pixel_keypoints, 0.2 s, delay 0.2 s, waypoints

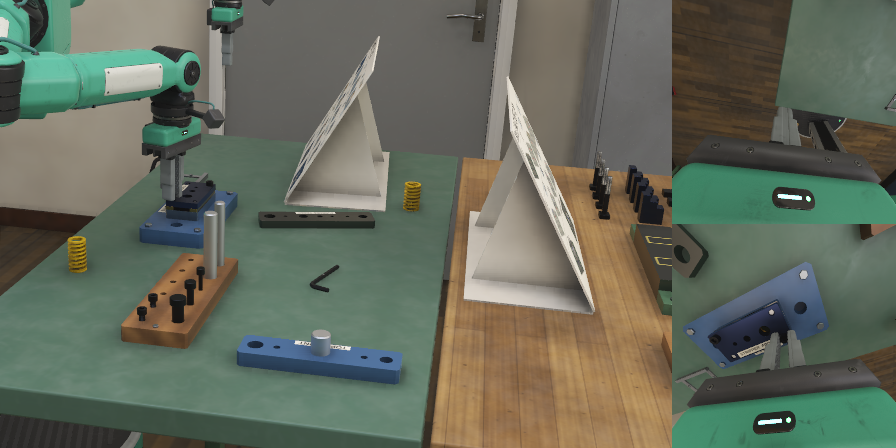R -278 -56 1633, -6 94 34, -39 29 -87, 12. L -249 -376 2202, -5 94 33, -14 32 -94, 0. Base. Camera 582, 5 -94 -34

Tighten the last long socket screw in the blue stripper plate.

R337347499343449493330451507 L392175500390255500392253500 B500500500
